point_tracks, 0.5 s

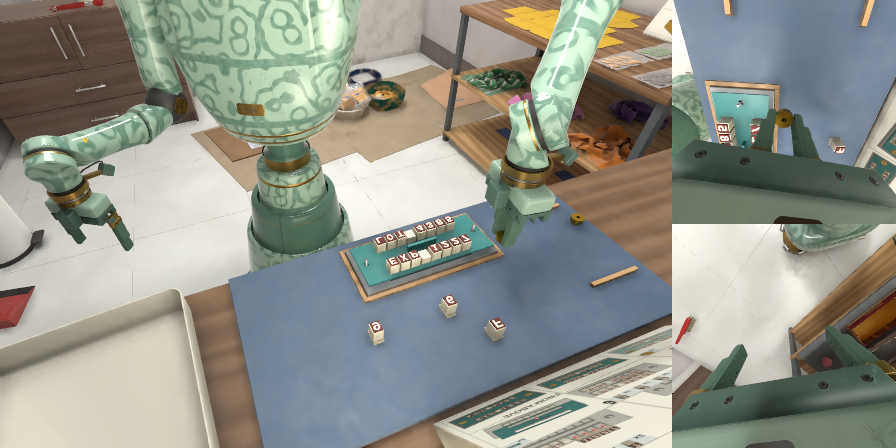R -504 36 851, 5 73 69, 97 11 -19, 110. L 290 17 679, 6 73 68, 18 66 -73, 22. Base. Camera 585, -5 -73 -69
0: (73.9, 196.9, 0.768)
1: (76.6, 236.1, 0.863)
2: (128.3, 243.3, 0.838)
10: (521.1, 176.2, 0.597)
11: (509.2, 241.1, 0.663)
12: (497.1, 224.4, 0.694)
base: (0.000, 0.000, 0.000)

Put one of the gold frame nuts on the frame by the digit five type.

0: (73.9, 196.8, 0.768)
1: (76.6, 236.0, 0.863)
2: (128.3, 243.2, 0.838)
10: (490.0, 157.3, 0.654)
11: (479.2, 217.7, 0.723)
12: (472.6, 205.0, 0.749)
